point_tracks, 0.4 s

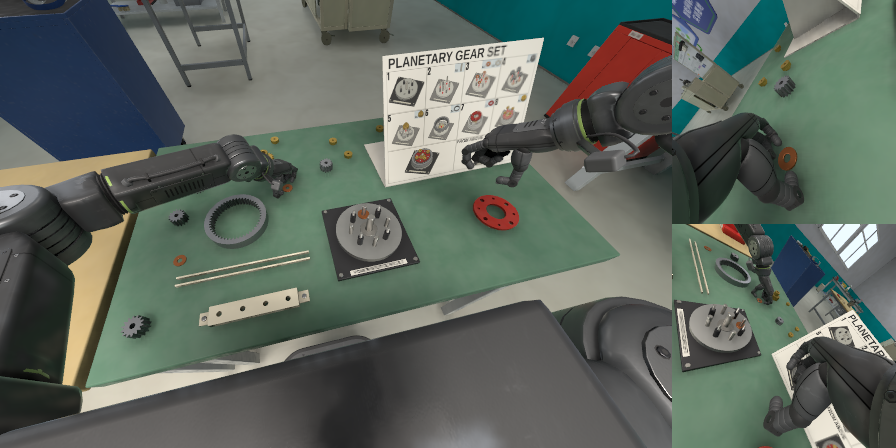R 268 -88 410, 0 54 84, -74 -57 36, 26, tips 14 13 90, 13 66 92, 5 37 62, -8 34 55, -18 33 49. L -138 -101 635, 0 54 84, -46 74 -48, 24, tips 13 -14 90, 14 -64 91, 5 -36 62, -9 -34 55, -18 -33 50. Base. Head -13 57. Camera 477, 0 -54 -84
0: (529.2, 112.4, 0.309)
1: (494.0, 181.2, 0.402)
2: (469.4, 169.0, 0.419)
3: (0.014, 0.013, 0.090)
4: (0.013, 0.066, 0.092)
5: (0.005, 0.037, 0.062)
6: (-0.008, 0.034, 0.055)
7: (-0.018, 0.033, 0.049)
10: (277.0, 153.4, 0.535)
11: (281.8, 192.7, 0.625)
12: (290.5, 182.4, 0.646)
13: (0.013, -0.014, 0.090)
14: (0.014, -0.064, 0.091)
15: (0.005, -0.036, 0.062)
16: (-0.009, -0.034, 0.055)
17: (-0.018, -0.033, 0.050)
base: (0.000, 0.000, 0.000)
head: (-0.218, 0.993)

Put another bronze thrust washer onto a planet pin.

0: (529.2, 112.5, 0.309)
1: (494.1, 181.3, 0.402)
2: (469.4, 169.0, 0.419)
5: (0.005, 0.037, 0.061)
10: (277.0, 153.9, 0.536)
11: (282.5, 192.2, 0.628)
12: (289.7, 183.6, 0.645)
13: (0.013, -0.019, 0.090)
14: (0.014, -0.059, 0.091)
head: (-0.215, 0.992)
